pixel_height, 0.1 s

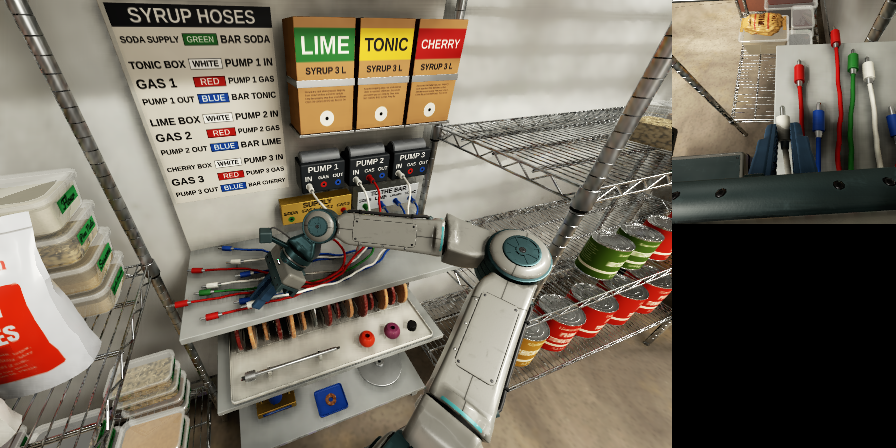R -174 486 421, -65 71 -27, -39 -1 92, 13. Base. Head -23 34. Camera 531, 0 56 83, 100 0 0

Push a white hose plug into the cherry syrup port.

R256277101500507500487 B500500500
